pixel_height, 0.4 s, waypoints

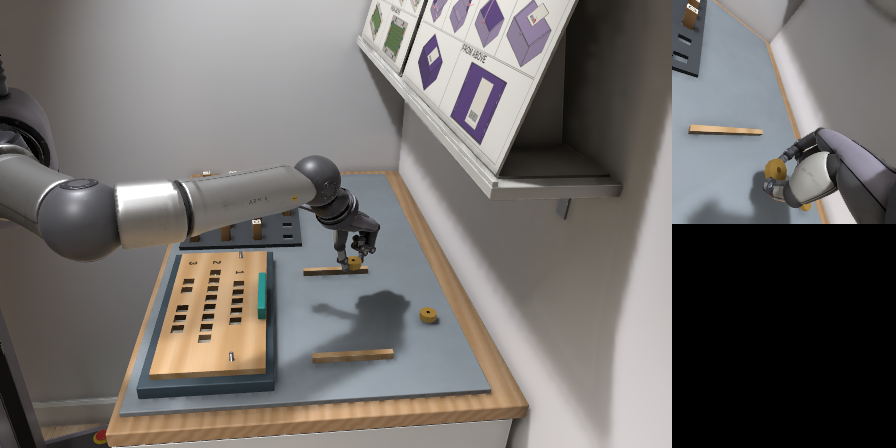R 41 467 754, 1 100 0, 71 0 70, 12, tips 13 23 104, 13 58 105, 5 38 53, -9 35 47. Base. Camera 552, 1 47 88, 100 -3 0

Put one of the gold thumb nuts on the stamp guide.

R274306086500449501488t501511497i501490497m500500500r500500501 B500500500
